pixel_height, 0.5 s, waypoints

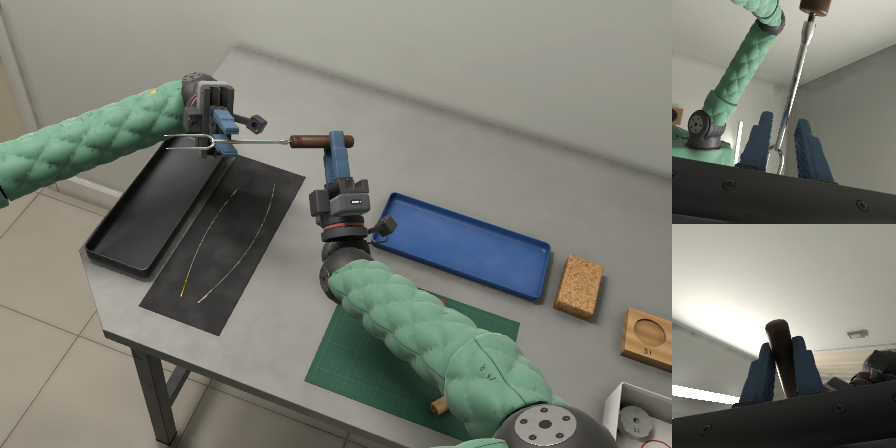R 62 767 780, -16 -49 86, -30 85 43, 18. L -91 736 738, 34 -41 -85, 5 -89 45, 24. Camera 1018, 7 78 63, 100 -9 0

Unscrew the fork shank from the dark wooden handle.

R333141251500500500482 L227139284561512518500
